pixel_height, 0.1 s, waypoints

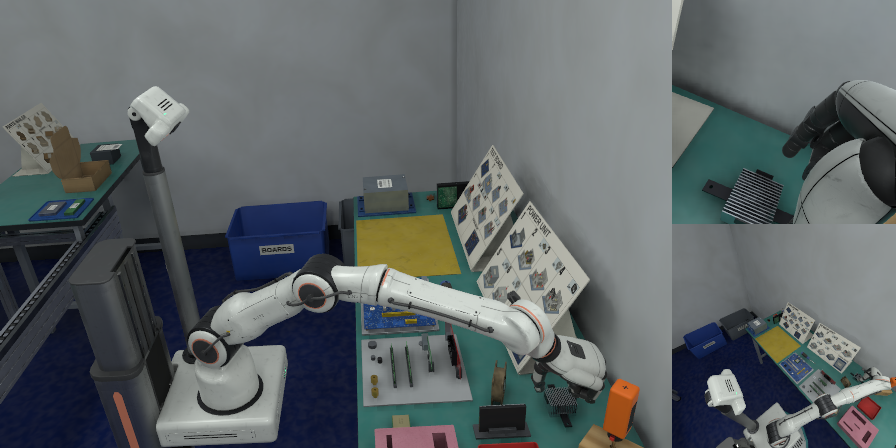R 422 967 1012, 0 96 29, 100 1 -2, 57, tips 21 13 176, 21 120 178, 8 62 106, -14 57 94, -30 56 85. Base. Camera 1048, -4 46 89, 100 9 0

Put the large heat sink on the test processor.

R562385066504500500499t500500500i500500500m500500500r500500499l500500500 B500500500
